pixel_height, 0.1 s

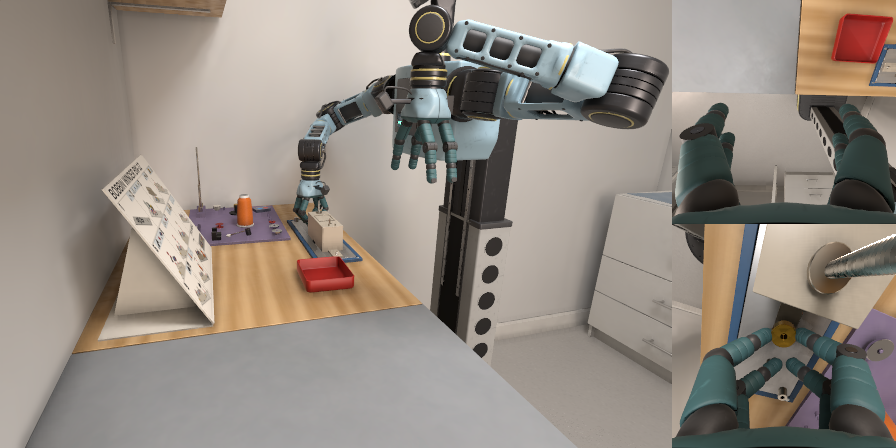R -73 371 1260, 0 100 0, -79 0 -61, 20, tips 19 -18 130, 19 18 130, -19 10 128, -19 -10 128. L 152 114 725, 0 100 0, -31 0 95, 112, tips 19 66 131, 19 -66 131, -19 -66 131, -19 66 131. Base. Camera 406, 1 29 96, 100 -2 0

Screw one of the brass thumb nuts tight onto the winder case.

R313219035500576500484t500508497i500485494m500491496r500510496 L421167292500500500500 B500500500
